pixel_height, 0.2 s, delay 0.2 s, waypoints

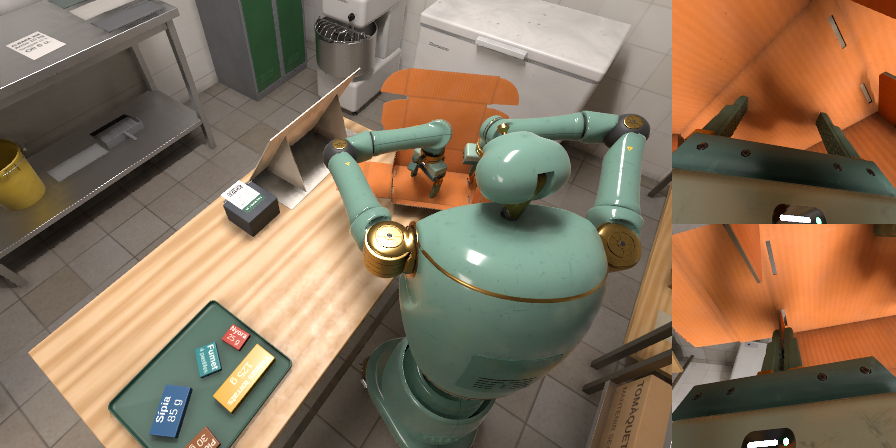R 444 858 830, 3 97 24, -99 0 14, 3. L 288 897 813, 0 100 0, -47 0 89, 96. Base. Camera 911, 0 81 59, 100 0 0

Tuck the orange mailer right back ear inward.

R471172045498498501499 L422183009500498500500 B500500500
